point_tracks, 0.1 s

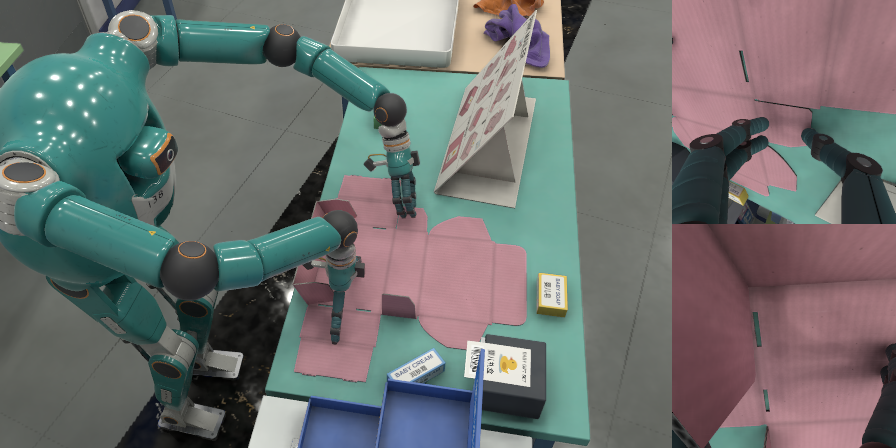R 19 164 1384, 6 66 75, 19 -75 64, 126, tips 0 -102 125, 12 103 128, -12 103 128. L 171 -39 1509, 23 89 39, 29 -45 85, 35, tips 0 28 146, 12 -24 146, -12 -25 147. Base. Camera 1139, -6 -66 -75
0: (340.8, 265.8, 1.294)
1: (337.4, 329.4, 1.337)
2: (349.9, 272.7, 1.430)
3: (0.000, -0.102, 0.125)
4: (0.012, 0.103, 0.128)
5: (-0.012, 0.103, 0.128)
10: (398.9, 157.8, 1.462)
11: (411.0, 201.1, 1.533)
12: (406.4, 211.2, 1.486)
13: (0.000, 0.028, 0.146)
14: (0.012, -0.024, 0.146)
15: (-0.012, -0.025, 0.147)
base: (0.000, 0.000, 0.000)

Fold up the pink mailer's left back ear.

0: (341.5, 270.6, 1.311)
1: (336.5, 334.5, 1.349)
2: (349.1, 279.9, 1.447)
3: (0.000, -0.092, 0.132)
4: (0.012, 0.094, 0.134)
5: (-0.012, 0.095, 0.134)
10: (399.6, 159.4, 1.461)
11: (410.7, 204.4, 1.524)
12: (407.3, 211.6, 1.489)
13: (0.000, 0.020, 0.145)
15: (-0.012, -0.025, 0.146)
